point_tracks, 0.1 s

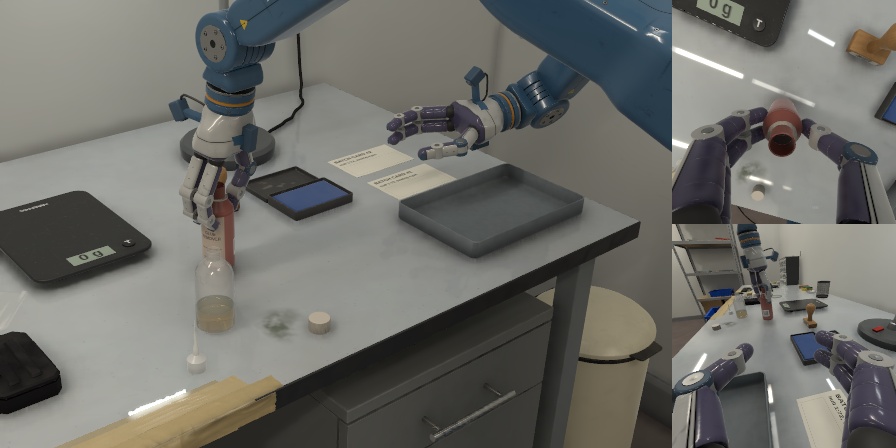R 112 -121 1431, -88 32 -35, -46 -42 78, 68, tips 0 -43 146, 12 42 147, -12 42 147. L -151 -20 1246, -15 84 53, 53 -38 76, 34, tips 0 25 145, 12 -25 146, -12 -25 146. Camera 1404, 2 -89 -46
0: (478.5, 118.4, 1.473)
1: (426.9, 151.9, 1.397)
2: (395.8, 130.5, 1.465)
3: (0.000, -0.043, 0.146)
4: (0.012, 0.042, 0.147)
5: (-0.012, 0.042, 0.147)
10: (225.9, 124.7, 1.183)
11: (230.4, 200.0, 1.266)
12: (204.5, 215.6, 1.226)
13: (0.000, 0.025, 0.145)
14: (0.012, -0.025, 0.146)
15: (-0.012, -0.025, 0.146)

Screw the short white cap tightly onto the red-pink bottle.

0: (477.9, 118.7, 1.474)
1: (426.3, 152.2, 1.398)
2: (395.3, 130.9, 1.466)
3: (0.000, -0.044, 0.146)
10: (228.7, 131.0, 1.184)
11: (229.8, 208.1, 1.262)
12: (211.1, 219.5, 1.233)
13: (0.000, 0.010, 0.140)
14: (0.012, -0.013, 0.143)
15: (-0.012, -0.013, 0.143)
